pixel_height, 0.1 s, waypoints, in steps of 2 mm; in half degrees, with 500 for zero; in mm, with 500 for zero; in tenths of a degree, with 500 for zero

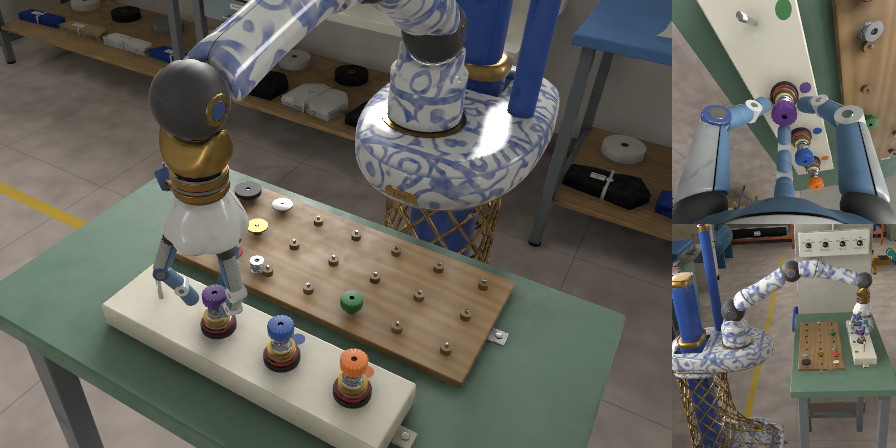R -132 523 534, -1 100 0, 99 1 16, 36, tips 0 -26 146, 23 13 146, -22 13 147. Base. Camera 1498, 1 62 79, 100 -2 0

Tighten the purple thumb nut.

R213291488500469500489t500507500i496498500m505496500 B500500500
